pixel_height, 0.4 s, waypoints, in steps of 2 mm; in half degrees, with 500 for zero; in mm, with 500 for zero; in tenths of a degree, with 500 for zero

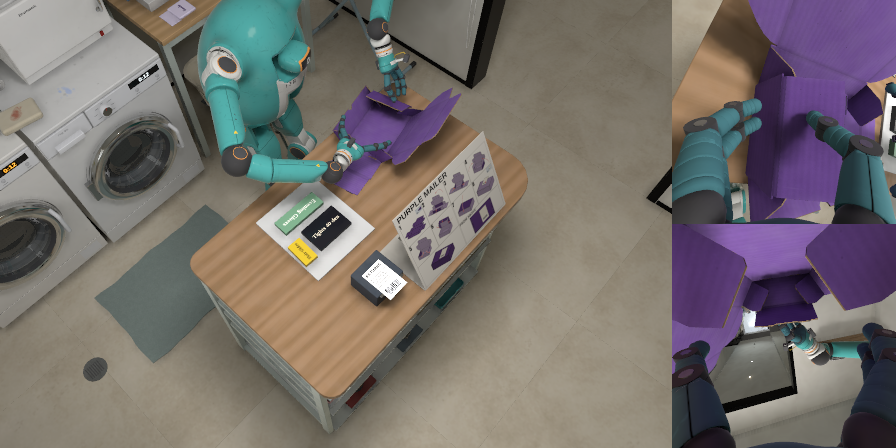R 44 1578 1232, 48 21 85, -86 -8 50, 126, tips 0 -89 136, 12 88 138, -12 88 138. L 160 1597 1402, 30 77 -56, -43 -42 -80, 50, tips 0 34 145, 12 -32 146, -12 -34 146. Base. Camera 2575, -3 87 48, 100 4 0

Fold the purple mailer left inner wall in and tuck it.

R364131495500500500500t500496497i500505497m500504496 L396094489500500500499t500499500i500500500m500500500 B500500500
